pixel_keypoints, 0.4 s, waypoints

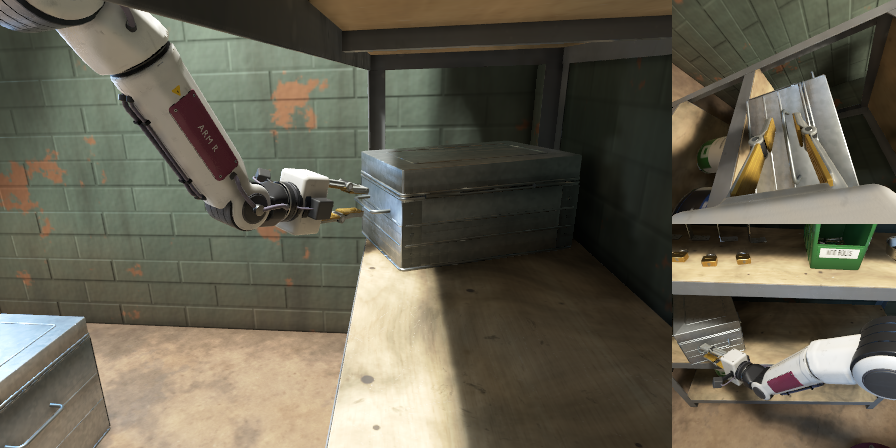R 37 -43 856, 64 -4 77, 22 -95 -23, 32. Camera 789, -3 -95 -30

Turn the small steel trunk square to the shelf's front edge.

R479465506517482505524448507
